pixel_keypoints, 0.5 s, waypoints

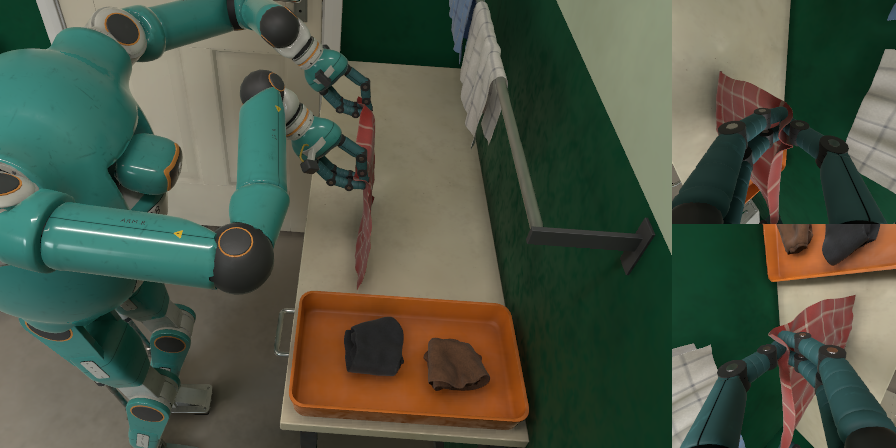R 42 -83 1033, 68 53 51, -74 44 52, 0, tips 0 -5 146, 12 1 146, -12 1 147. L 59 -240 1177, 70 53 49, 72 -46 -53, 0, tips 0 4 146, 12 -4 146, -12 -2 147. Base. Camera 1760, 4 -69 -72

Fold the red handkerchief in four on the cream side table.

R450349482503408482494417482t500524486i500483491m500482490 L463248486510302487503312487t500476486i500516492m500519490 B500500500
